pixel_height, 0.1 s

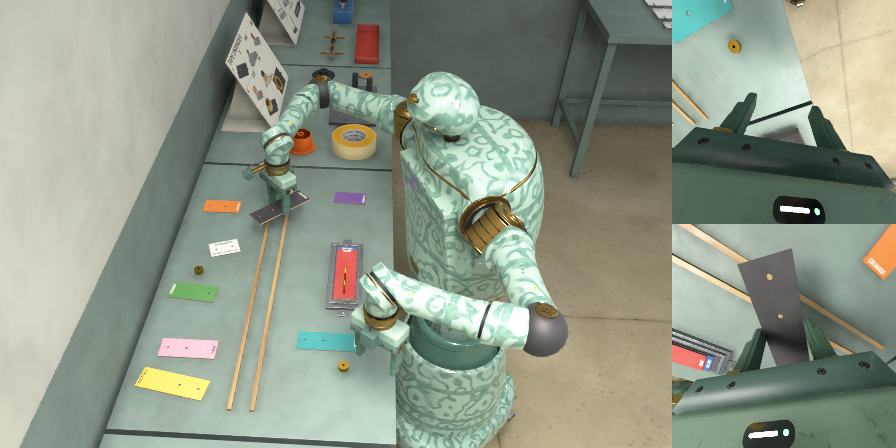R -149 1157 1490, -1 100 1, -64 -2 77, 54. L 96 1089 888, 0 100 0, 79 0 -62, 73. Base. Camera 1251, 1 64 77, 100 -1 0

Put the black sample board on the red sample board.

R290215095499476499490 L376358162500500500500 B500500500
